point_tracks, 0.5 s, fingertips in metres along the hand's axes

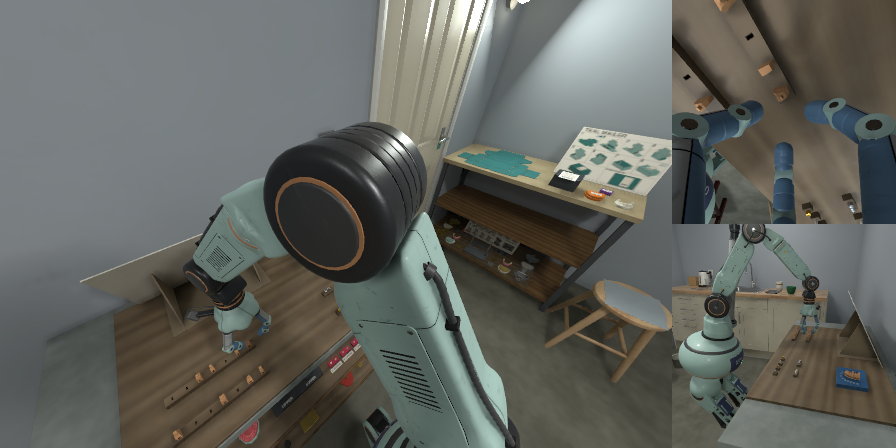R -222 277 569, 1 79 62, 32 -59 74, 40, tips 0 -28 147, 24 14 147, -24 14 147. Base. Camera 650, 0 -79 -61
0: (233.8, 305.7, 0.495)
1: (240.0, 343.9, 0.546)
2: (254.5, 321.3, 0.591)
3 thumb: (0.000, -0.028, 0.147)
4 index: (0.024, 0.014, 0.147)
5 middle: (-0.024, 0.014, 0.147)
base: (0.000, 0.000, 0.000)

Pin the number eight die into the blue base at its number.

0: (234.5, 319.9, 0.511)
1: (239.7, 356.1, 0.562)
2: (254.4, 333.3, 0.607)
3 thumb: (0.000, -0.028, 0.146)
5 middle: (-0.025, 0.014, 0.147)
